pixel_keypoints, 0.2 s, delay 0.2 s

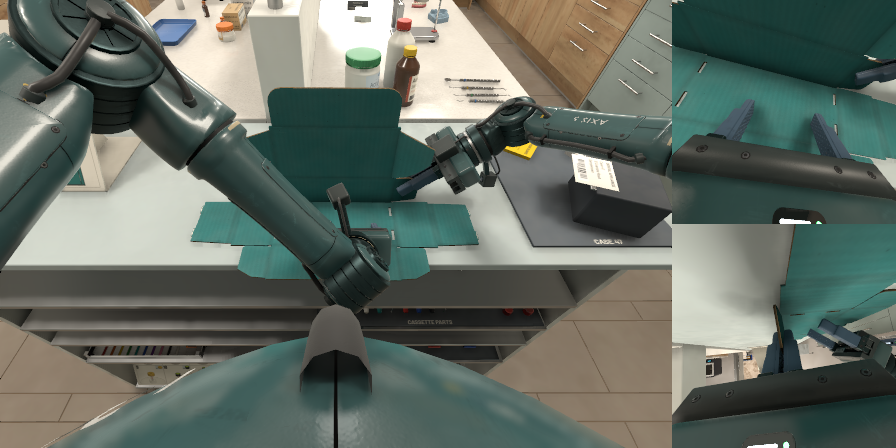R 127 -70 589, -80 46 40, 17 80 -58, 3. L 22 11 555, 0 -24 97, 100 0 0, 80. Base. Head 0 50. Camera 1348, 0 -65 -76

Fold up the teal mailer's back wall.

R615371537559432512568446510 L513546521537516519482517519 B500500500
